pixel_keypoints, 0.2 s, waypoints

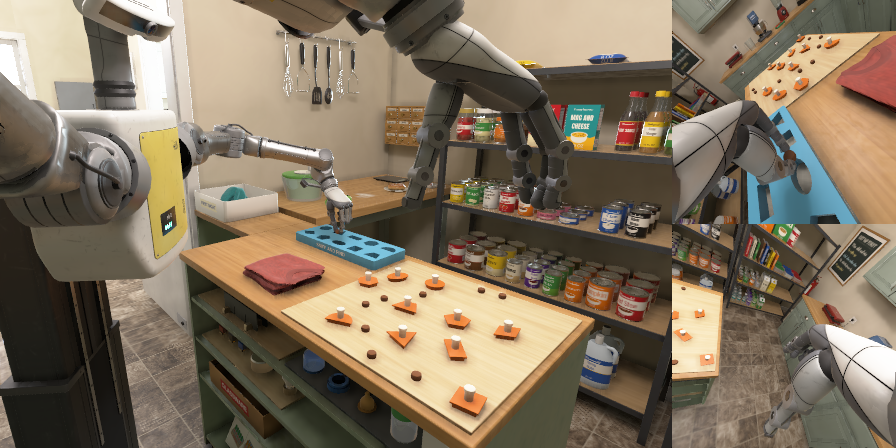R 131 -30 380, -1 96 29, 99 -2 10, 104, tips 9 -10 133, 25 112 135, 7 113 135, -11 113 131. L 10 16 1424, 4 97 24, -63 -17 75, 6, tips 16 -33 134, 17 -64 136, 7 -47 75, -11 -44 67. Base. Camera 515, 0 -96 -28

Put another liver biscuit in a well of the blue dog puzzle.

R650250500 L492452531491499527494500533t500496499i500503499m500500500r500500500 B500500500
